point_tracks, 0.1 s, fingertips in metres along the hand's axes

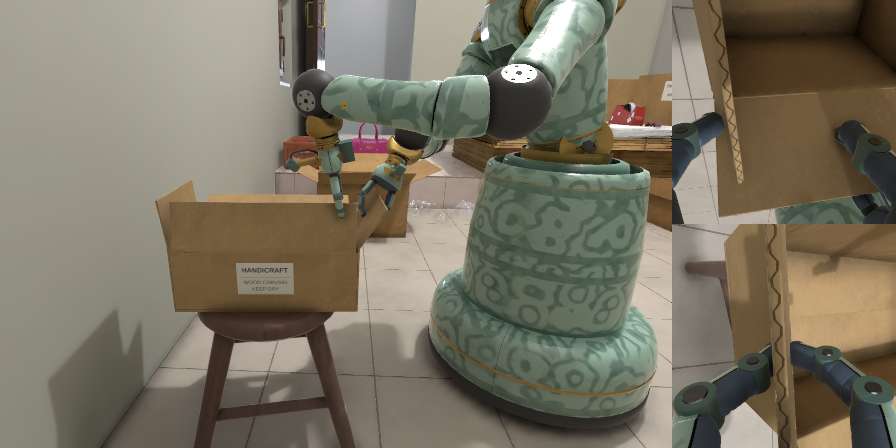R 56 -17 674, -50 86 -12, -84 -51 -19, 0, tips 0 -3 95, 0 5 95. L 7 -33 612, 20 85 48, -2 -49 87, 50, tips 0 30 96, 0 -31 97. Camera 613, 2 -95 -31
0: (398.5, 156.6, 0.689)
1: (371.1, 216.2, 0.676)
2: (361.8, 210.4, 0.672)
3 thumb: (0.000, -0.003, 0.095)
4 index: (0.000, 0.005, 0.095)
10: (323.5, 130.3, 0.554)
11: (338.7, 193.5, 0.643)
12: (340.1, 212.7, 0.581)
13 thumb: (0.000, 0.030, 0.096)
14 index: (0.000, -0.031, 0.097)

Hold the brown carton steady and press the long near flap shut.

0: (398.7, 156.5, 0.689)
1: (371.2, 216.2, 0.676)
2: (361.9, 210.4, 0.672)
3 thumb: (0.000, 0.013, 0.084)
4 index: (0.000, -0.019, 0.078)
10: (323.1, 136.9, 0.587)
11: (337.9, 198.2, 0.671)
12: (339.2, 215.2, 0.609)
14 index: (0.000, -0.030, 0.097)
